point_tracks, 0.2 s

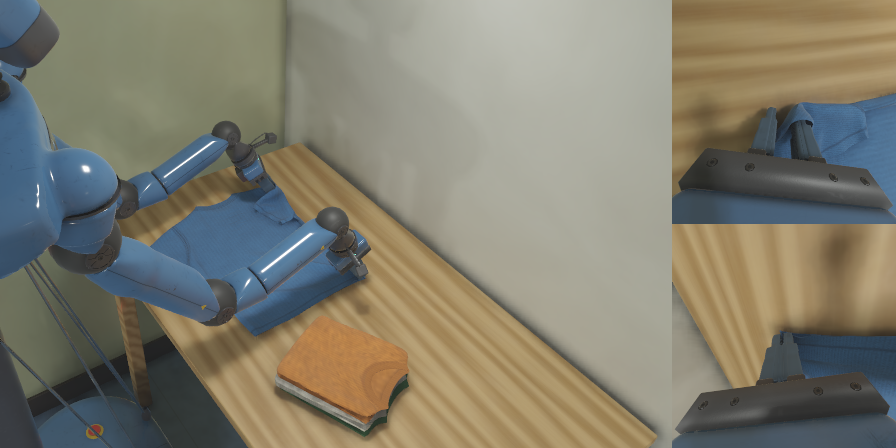R 58 119 1738, 29 54 79, -74 65 -16, 3. L -181 -99 1961, 46 59 67, 28 62 -74, 23. Base. Camera 2016, 6 -77 -64
0: (344.5, 246.1, 1.643)
1: (361.5, 267.8, 1.740)
2: (354.8, 273.8, 1.736)
10: (247.1, 160.0, 1.881)
11: (272.1, 192.1, 1.945)
12: (268.8, 183.2, 1.977)
base: (0.000, 0.000, 0.000)

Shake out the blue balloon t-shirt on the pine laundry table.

0: (344.5, 246.1, 1.643)
1: (361.6, 267.7, 1.740)
2: (354.8, 273.9, 1.736)
10: (245.9, 156.1, 1.876)
11: (270.6, 188.5, 1.941)
12: (267.6, 179.3, 1.972)
